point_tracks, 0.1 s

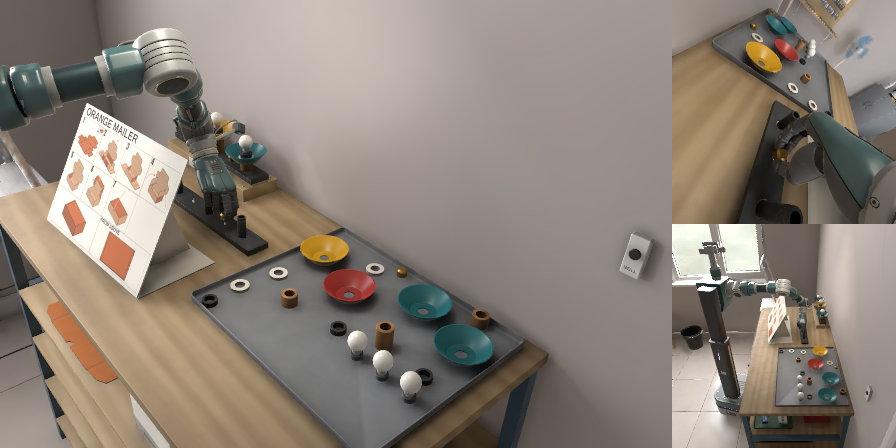R -263 -24 1453, -4 86 51, 55 45 -71, 12, tips 15 33 124, 24 59 125, 6 61 125, -10 43 56, -22 42 51. Base. Camera 787, 3 -86 -52
0: (221.0, 166.9, 1.392)
1: (221.1, 209.8, 1.465)
2: (226.7, 215.6, 1.442)
3: (0.015, 0.033, 0.124)
4: (0.024, 0.059, 0.125)
5: (0.006, 0.061, 0.125)
6: (-0.010, 0.043, 0.056)
7: (-0.022, 0.042, 0.051)
base: (0.000, 0.000, 0.000)

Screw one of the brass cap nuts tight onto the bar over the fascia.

0: (221.2, 168.6, 1.393)
1: (222.2, 212.3, 1.462)
2: (225.8, 216.1, 1.447)
3: (0.017, 0.052, 0.117)
4: (0.021, 0.049, 0.122)
5: (0.006, 0.051, 0.121)
6: (-0.011, 0.043, 0.056)
7: (-0.021, 0.041, 0.051)
